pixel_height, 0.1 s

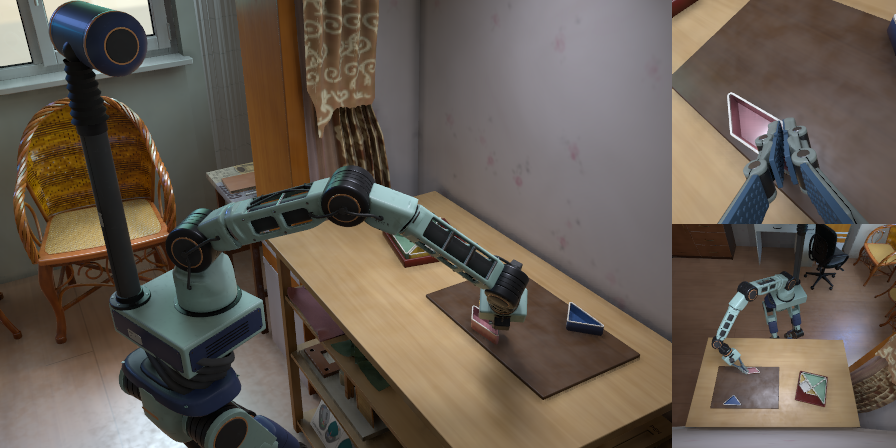R 332 956 1280, 13 77 63, 98 0 -20, 2. Base. Camera 1009, -2 47 88, 100 5 0

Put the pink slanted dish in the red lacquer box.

R498306088500501500498 B500500500
